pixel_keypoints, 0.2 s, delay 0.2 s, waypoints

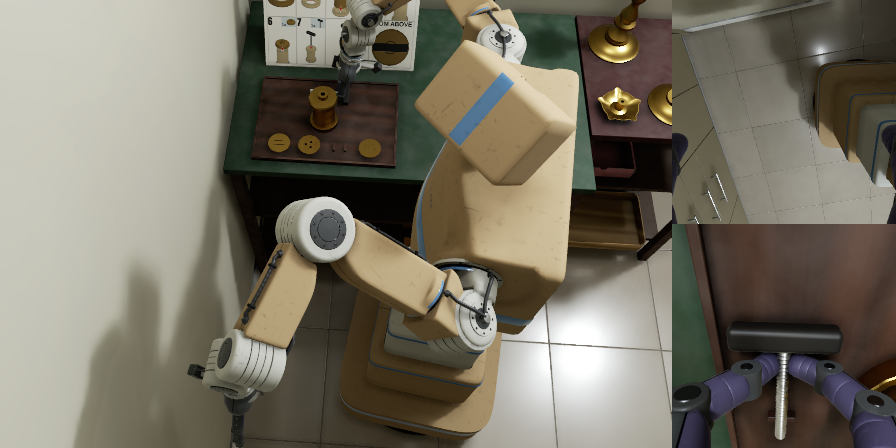R 8 -363 1745, -20 42 89, -8 89 -44, 4, tips 0 -11 146, 0 10 146. L -149 308 1118, 1 44 90, 22 -88 43, 126, tips 0 75 146, 0 -74 147. Base. Camera 1432, -1 -44 -90

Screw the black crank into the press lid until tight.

R511251487502291487502297489t500509496i500488495 L405738500426699500403822500 B500500500
